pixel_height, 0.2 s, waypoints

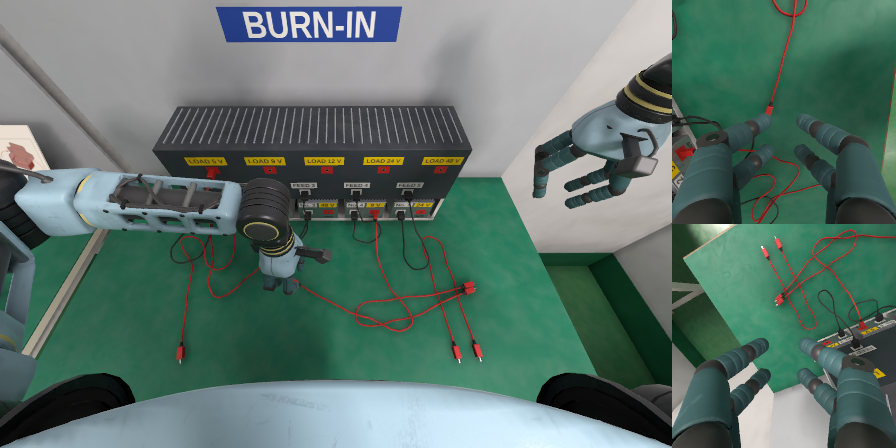R 347 302 267, 0 100 0, -91 0 42, 29, tips 19 -23 131, 19 22 131, -19 22 131, -19 -23 131. L -98 502 204, 0 100 0, -20 0 -98, 23, tips 19 20 131, 19 -20 131, -19 -19 131, -19 19 131. Base. Head 0 57. Camera 651, 0 84 55, 100 0 0

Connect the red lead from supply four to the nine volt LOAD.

R557187348499499500501i500500500m500500500r500500500 L290279154500500500499t500500500i500500500m500500500r500500501 B500500500
